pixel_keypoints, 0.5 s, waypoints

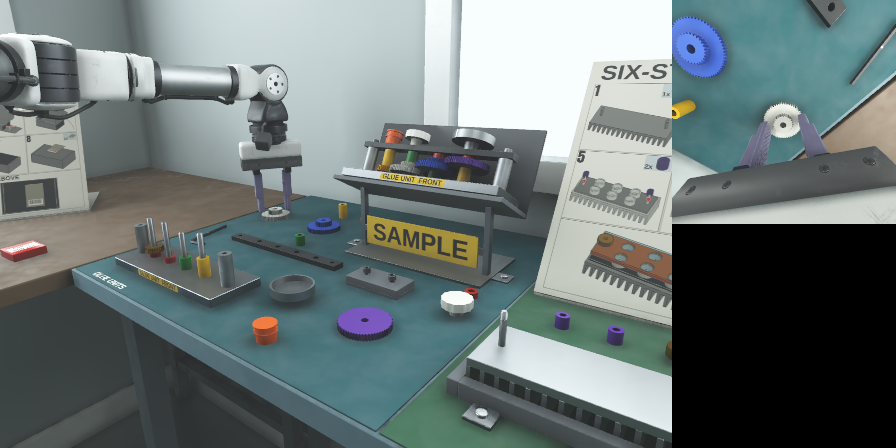R -119 -39 937, 4 95 30, -97 11 -22, 39. Base. Camera 269, -4 -95 -30

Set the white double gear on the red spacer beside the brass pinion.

R433380502443472498433473507 B500500500
